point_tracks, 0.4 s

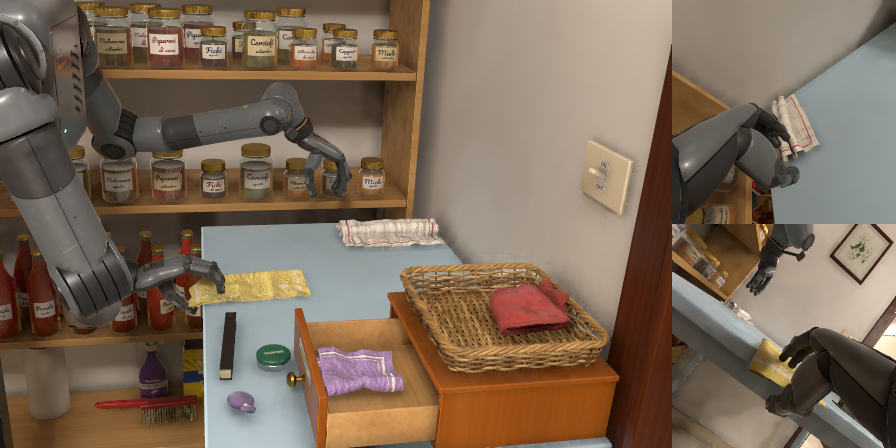R -256 137 1390, 64 64 43, 73 -69 -5, 55, tips 17 11 123, 27 83 124, 6 83 125, -16 83 121. L -22 -74 1588, -4 93 35, -96 6 -28, 40, tips 16 -19 123, 26 -75 125, 6 -76 125, -15 -76 121. Base. Camera 630, 4 -93 -36
0: (157.1, 255.2, 1.339)
1: (189.2, 306.9, 1.392)
2: (217.0, 280.4, 1.389)
3: (0.017, 0.011, 0.123)
4: (0.027, 0.083, 0.124)
5: (0.006, 0.083, 0.125)
6: (-0.016, 0.083, 0.121)
10: (327.1, 136.9, 1.546)
11: (311.9, 190.5, 1.580)
12: (338.2, 189.1, 1.596)
13: (0.016, -0.019, 0.123)
14: (0.026, -0.075, 0.125)
15: (0.006, -0.076, 0.125)
16: (-0.015, -0.076, 0.121)
base: (0.000, 0.000, 0.000)

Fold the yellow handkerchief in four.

0: (161.8, 254.1, 1.340)
1: (195.0, 304.7, 1.393)
2: (220.8, 279.7, 1.390)
3: (0.017, 0.015, 0.124)
4: (0.027, 0.081, 0.124)
5: (0.006, 0.081, 0.125)
6: (-0.016, 0.080, 0.121)
10: (327.2, 136.9, 1.546)
11: (312.0, 190.6, 1.580)
12: (338.3, 189.2, 1.596)
15: (0.006, -0.075, 0.125)
16: (-0.015, -0.075, 0.121)
